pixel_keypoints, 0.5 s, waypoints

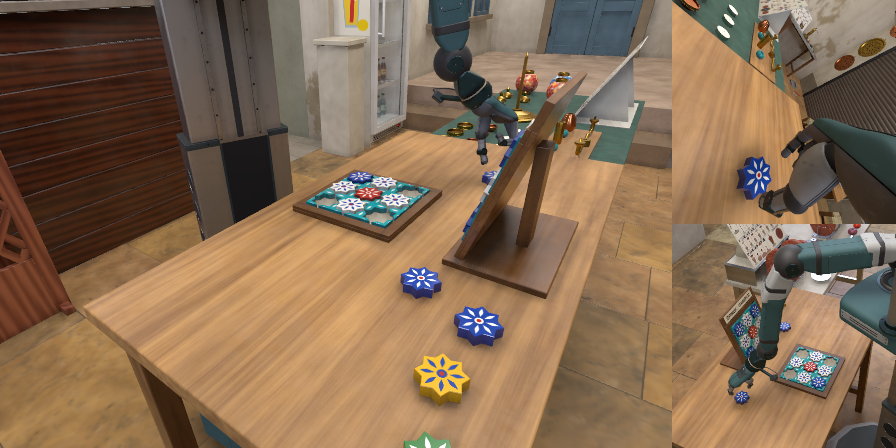R 367 -153 910, 12 96 25, 96 -17 20, 37, tips 15 11 125, 15 82 126, 7 44 74. Base. Camera 392, -4 -87 -49

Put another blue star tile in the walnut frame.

R657344523645426521670420522t500500500m500500500 B500500500
